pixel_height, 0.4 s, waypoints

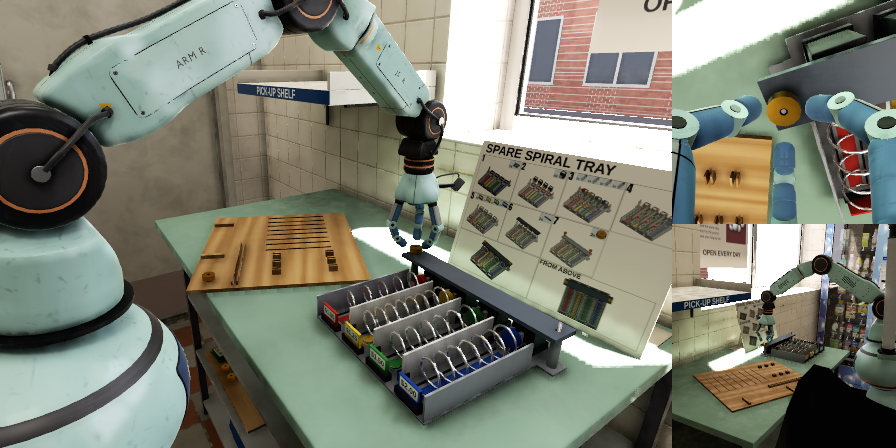R 168 347 831, 2 100 2, -32 2 -95, 38, tips 0 -27 147, 23 13 146, -23 14 146. Base. Camera 451, 0 35 94, 100 0 0

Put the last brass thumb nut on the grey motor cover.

R385235113499465500499t500501500i500499500m500500500 B500500500
